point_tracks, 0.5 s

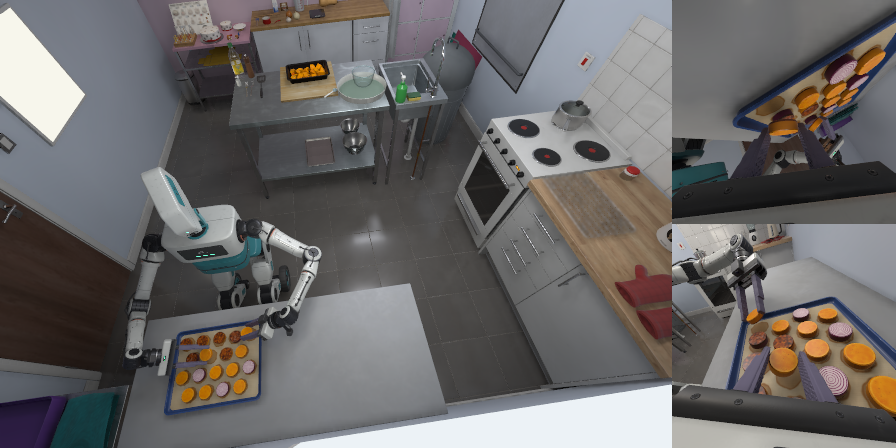R -568 569 1195, 87 16 46, -5 97 -25, 51. L -404 485 1239, -81 42 41, -9 60 -79, 51. Base. Camera 2138, -5 -55 -83
0: (172.6, 355.6, 1.140)
1: (205.6, 345.2, 1.204)
2: (202.8, 362.9, 1.187)
10: (264.3, 323.5, 1.191)
11: (242.6, 338.0, 1.211)
12: (248.0, 323.6, 1.267)
base: (0.000, 0.000, 0.000)

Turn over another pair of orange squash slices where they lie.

0: (171.1, 355.2, 1.130)
1: (203.9, 351.4, 1.158)
2: (202.4, 355.0, 1.206)
10: (262.3, 322.6, 1.175)
11: (237.2, 329.2, 1.200)
12: (249.6, 330.7, 1.250)
